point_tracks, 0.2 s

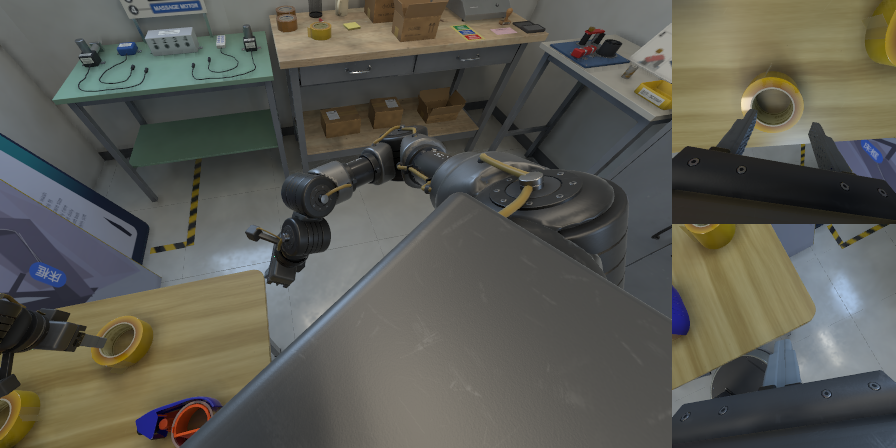R -162 122 657, -50 48 72, 3 -82 57, 0. L -554 255 585, -6 50 87, -100 -8 -2, 68. Base. Camera 757, 0 -57 -82
0: (287.3, 253.3, 0.571)
1: (268.1, 276.7, 0.651)
2: (269.5, 269.2, 0.663)
10: (29.0, 332.3, 0.481)
11: (59.4, 338.8, 0.584)
12: (100.6, 341.9, 0.586)
base: (0.000, 0.000, 0.000)

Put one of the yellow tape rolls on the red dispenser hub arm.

0: (287.2, 253.3, 0.571)
1: (268.0, 276.9, 0.651)
2: (269.4, 269.2, 0.663)
10: (46.2, 312.2, 0.499)
11: (74.6, 321.1, 0.603)
12: (110.9, 328.9, 0.599)
